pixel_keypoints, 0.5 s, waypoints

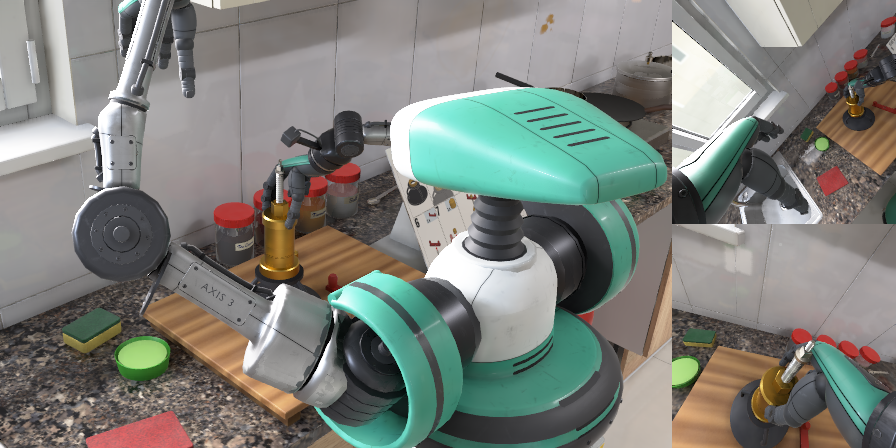R -105 -21 1564, -31 91 29, -53 -41 74, 62, tips 16 7 124, 24 83 125, 6 84 125, -9 40 60, -21 40 54. L -206 -190 1064, -3 88 48, 48 43 -77, 96, tips 15 12 123, 21 -106 124, 4 -106 125, -13 -107 122, -28 -104 102. Base. Camera 972, 4 -88 -47

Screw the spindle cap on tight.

R449386510466486515421477485t499500500i500501500m500501500r499500505l500499505 L331138501353297501323257501 B500500500
